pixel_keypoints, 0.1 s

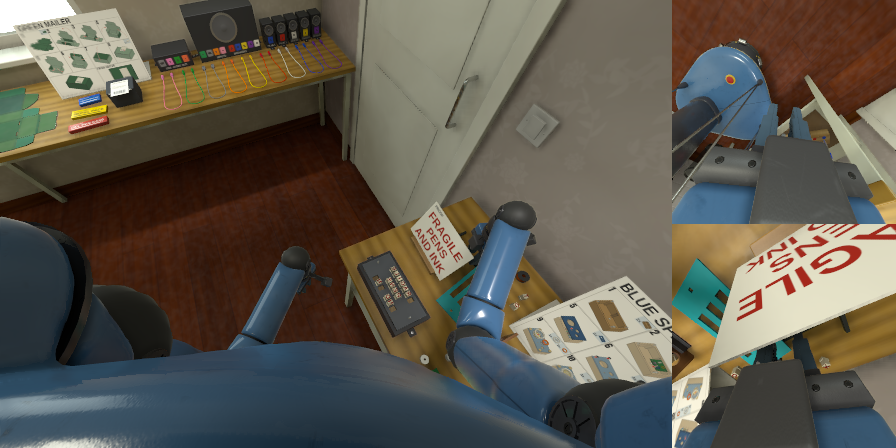R 418 98 810, 0 51 86, -6 -86 51, 26. L -108 210 908, 0 51 86, 51 -74 44, 20. Base. Camera 1586, 0 -51 -86

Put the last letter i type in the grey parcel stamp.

R652520522635557520630537519 L464572500 B500500500
